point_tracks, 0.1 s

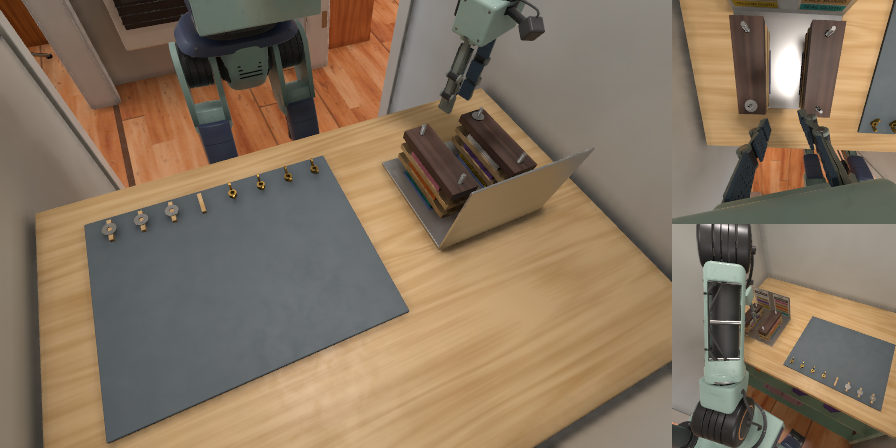R 229 -244 688, -4 54 84, -74 54 -39, 50. Base. Camera 605, 5 -53 -84
0: (481.6, 30.2, 0.587)
1: (468.4, 85.6, 0.702)
2: (445.6, 100.8, 0.674)
base: (0.000, 0.000, 0.000)

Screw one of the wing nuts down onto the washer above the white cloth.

0: (464.0, 32.0, 0.582)
1: (450.7, 86.1, 0.698)
2: (431.6, 104.1, 0.667)
